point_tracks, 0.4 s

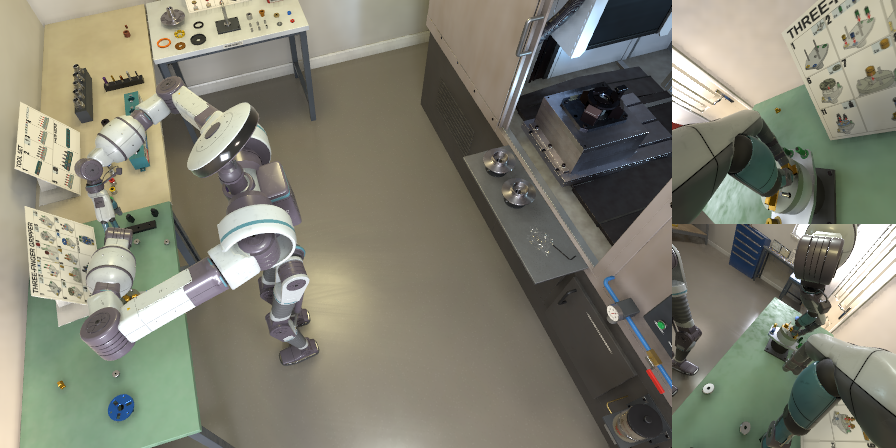R -870 5 1954, 5 54 84, 20 82 -53, 106, tips 21 -7 154, 30 117 157, 6 122 155. L -815 258 1850, 16 61 78, 61 -68 41, 0, tips 22 -47 153, 24 -72 154, 9 -56 78. Base. Camera 1805, -5 -53 -84
0: (104.1, 207.4, 1.853)
1: (118.0, 211.6, 1.988)
2: (116.9, 237.4, 1.921)
3: (0.021, -0.007, 0.154)
4: (0.030, 0.117, 0.157)
5: (0.006, 0.122, 0.155)
10: (103.0, 274.6, 1.757)
11: (121.8, 289.3, 1.854)
12: (117.6, 293.2, 1.846)
13: (0.022, -0.047, 0.153)
14: (0.024, -0.072, 0.154)
15: (0.009, -0.056, 0.078)
base: (0.000, 0.000, 0.000)

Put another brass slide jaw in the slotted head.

0: (104.0, 207.5, 1.853)
1: (118.0, 211.6, 1.988)
2: (116.8, 237.5, 1.921)
4: (0.030, 0.122, 0.155)
10: (106.2, 278.3, 1.751)
11: (122.5, 290.0, 1.856)
12: (118.2, 294.1, 1.848)
13: (0.024, -0.056, 0.150)
14: (0.026, -0.064, 0.152)
15: (0.009, -0.056, 0.079)
